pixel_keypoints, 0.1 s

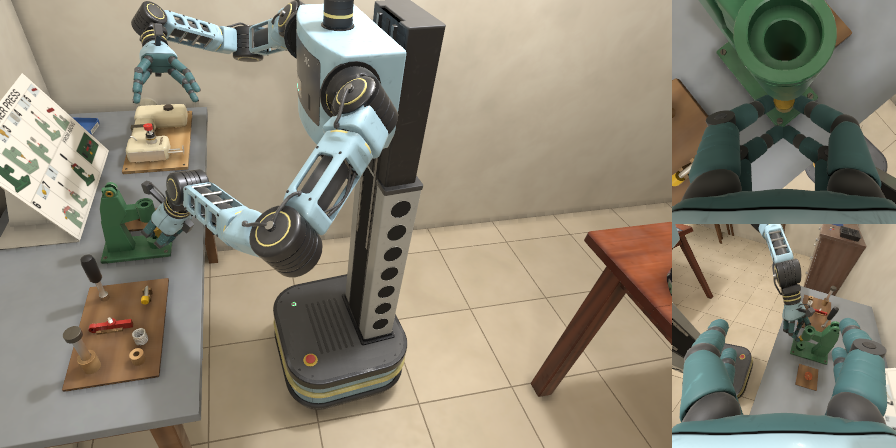R -396 -307 1037, 31 90 -31, -88 15 -45, 112, tips 19 -66 131, 19 66 131, -19 66 131, -19 -66 131. L -412 25 1055, -52 45 73, 47 -56 68, 15, tips 18 16 131, 19 -15 130, -19 -6 127, -19 4 127. Base. Camera 1574, 4 -75 -66

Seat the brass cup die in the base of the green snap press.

R321243500359302500301303500 L339479500329510496324518505t500480492i498532481m500519489r500481489 B500500500
